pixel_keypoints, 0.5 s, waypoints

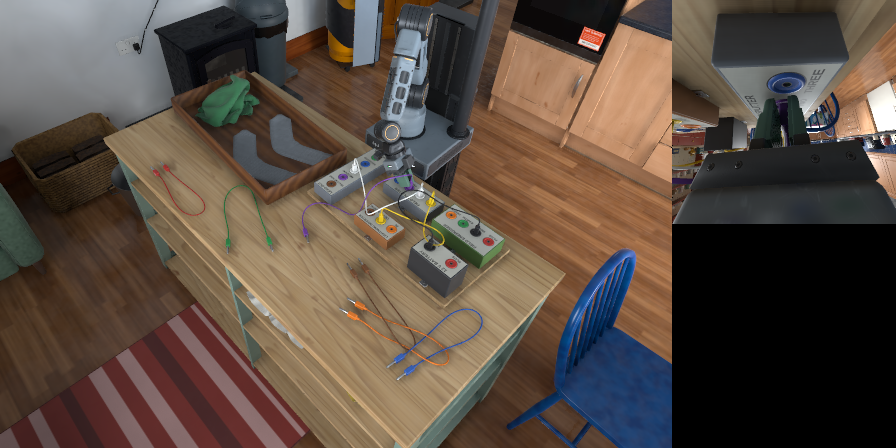R 237 -143 1598, 39 82 43, 61 -57 55, 13. Base. Camera 1171, 1 -67 -74

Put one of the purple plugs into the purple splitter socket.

R557388500565441496572429503 B500500500
